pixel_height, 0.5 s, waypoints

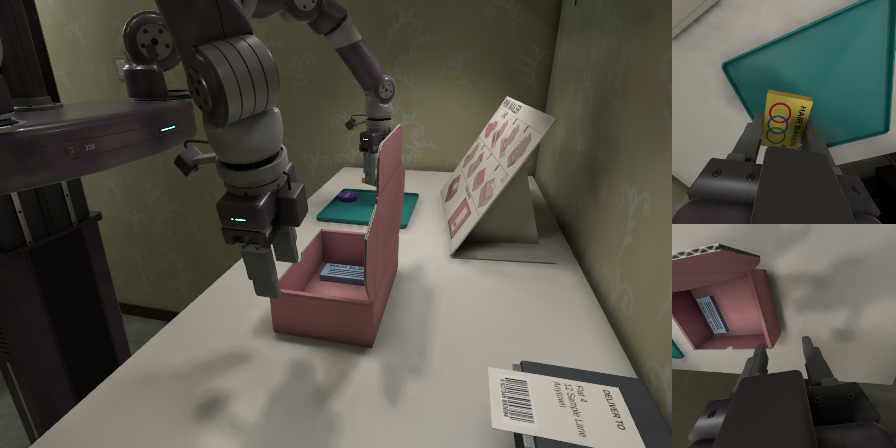R -76 231 438, 6 97 25, -27 26 -93, 50. L 105 294 1065, 0 100 1, -75 1 -66, 54. Base. Camera 365, -1 37 93, 100 3 0

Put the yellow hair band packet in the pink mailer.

R277268134 L376171096500494500497 B500500500
